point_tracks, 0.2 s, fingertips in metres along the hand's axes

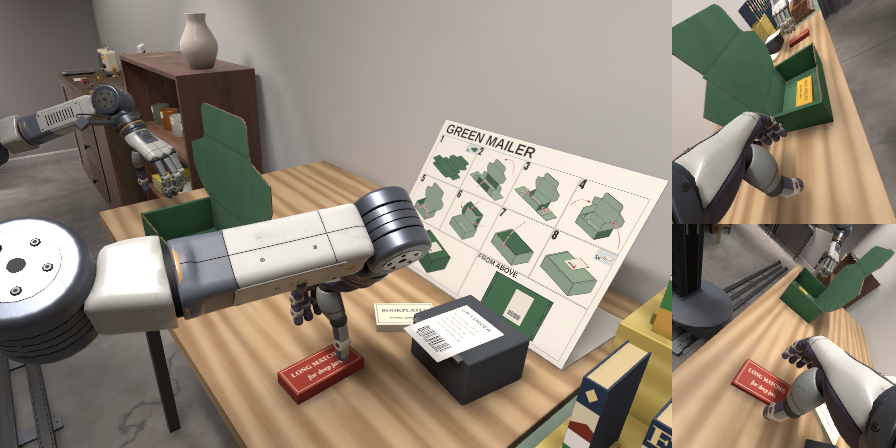R -21 148 634, 0 90 44, -61 -35 71, 78, tips 15 1 125, 21 94 126, 4 94 125, -13 92 122, -27 93 108. L -417 -81 1083, 6 91 41, -86 -15 48, 70, tips 15 -4 125, 21 -89 126, 4 -90 125, -13 -90 122, -27 -89 109. Base. Camera 1293, 0 -90 -44
0: (318.6, 255.5, 0.581)
1: (342.3, 350.8, 0.599)
2: (300.0, 313.6, 0.669)
3 thumb: (0.015, 0.001, 0.125)
4 index: (0.021, 0.094, 0.126)
5 middle: (0.004, 0.094, 0.125)
6 ring: (-0.013, 0.092, 0.122)
7 little: (-0.027, 0.093, 0.108)
10: (145.2, 137.7, 1.034)
11: (144.3, 186.1, 1.105)
12: (170.4, 190.6, 1.062)
13 thumb: (0.015, -0.004, 0.125)
14 index: (0.021, -0.089, 0.126)
15 middle: (0.004, -0.090, 0.125)
16 ring: (-0.013, -0.090, 0.122)
17 little: (-0.027, -0.089, 0.109)
base: (0.000, 0.000, 0.000)

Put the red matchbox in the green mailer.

0: (318.9, 276.2, 0.593)
1: (341.4, 368.0, 0.613)
2: (301.5, 331.3, 0.680)
4 index: (0.021, 0.090, 0.126)
5 middle: (0.004, 0.089, 0.125)
6 ring: (-0.013, 0.088, 0.122)
7 little: (-0.027, 0.090, 0.109)
10: (145.2, 137.7, 1.035)
11: (144.3, 186.1, 1.105)
12: (170.4, 190.6, 1.062)
13 thumb: (0.015, -0.004, 0.124)
17 little: (-0.028, -0.092, 0.108)
